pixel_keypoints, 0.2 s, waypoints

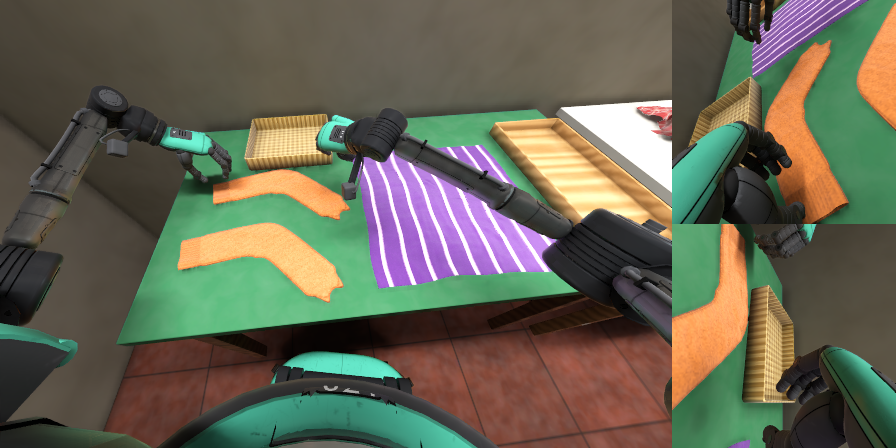R 6 -177 564, 15 -4 99, -90 -41 12, 37, tips 15 21 124, 21 73 125, 4 73 125, -12 74 122, -27 76 109. L -321 -127 591, 4 57 82, -95 28 -14, 38, tips 15 -21 124, 21 -73 125, 4 -73 125, -12 -74 122, -27 -76 109. Base. Head 5 47. Camera 475, -1 -58 -82

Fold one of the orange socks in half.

R492368481509420475487404486t500500500i500500500m500501500r500500500l500500500 L351367500369430501387424499t500500499i500501500m500500500r500500500l500500500 B500500500 E501499
